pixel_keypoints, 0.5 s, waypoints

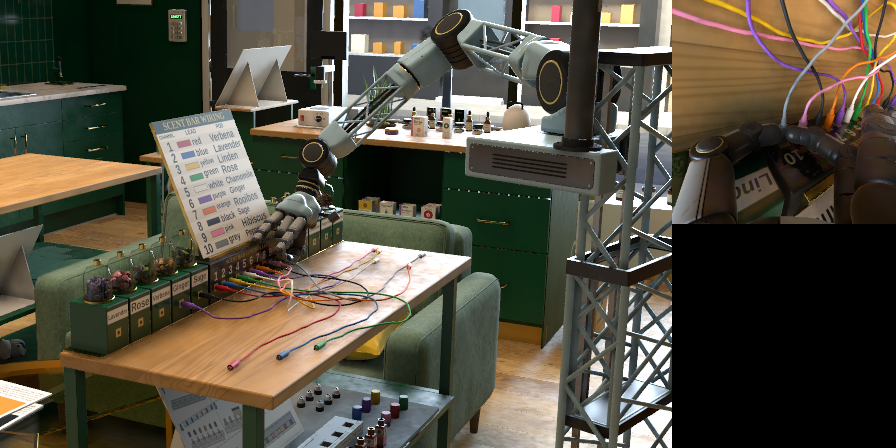R -129 90 2540, -30 92 -25, -29 -34 -89, 3, tips 0 -15 158, 30 108 170, 0 12 160, -30 118 162. Base. Camera 1569, 2 -98 -22

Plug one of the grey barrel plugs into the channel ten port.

R461485500448554499445551501t500517489i500500500m500475482r500494505 B501500500
